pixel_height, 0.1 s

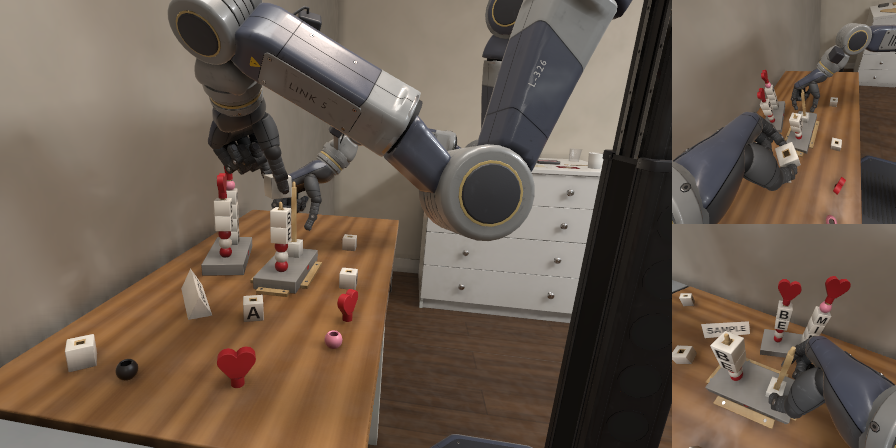R -79 229 790, -7 91 -40, -98 0 18, 27, tips 15 17 124, 15 76 125, 6 44 74, -10 40 66, -22 39 60. L -82 104 564, 36 91 20, 49 0 -87, 15, tips 15 -25 124, 15 -65 125, 7 -45 63, -10 -42 56, -22 -41 51. Base. Camera 321, 1 28 96, 100 -2 0

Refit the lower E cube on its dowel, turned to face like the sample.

R293227082500500500501t500500500m500500500r500500500l500500500 L275180218500500500486t501487497i502514496m500500500r500500500l500500500 B500500500
